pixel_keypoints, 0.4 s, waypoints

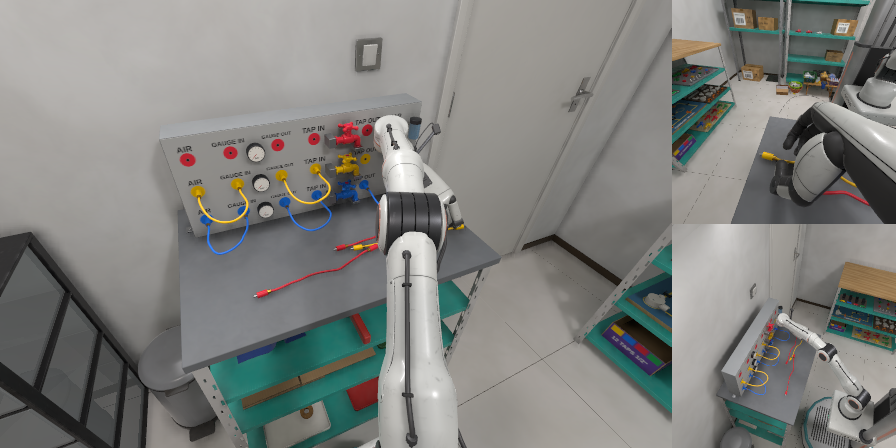R 322 -14 898, 49 59 64, 24 61 -75, 11, tips 24 44 154, 25 90 157, 9 61 105, -14 57 94, -30 55 84. Base. Head -23 38. Camera 586, 0 -78 -62

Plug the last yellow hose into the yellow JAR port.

R610465518618500515622507523t499500500i500500500m500500500r500500500l500500500 B500500500
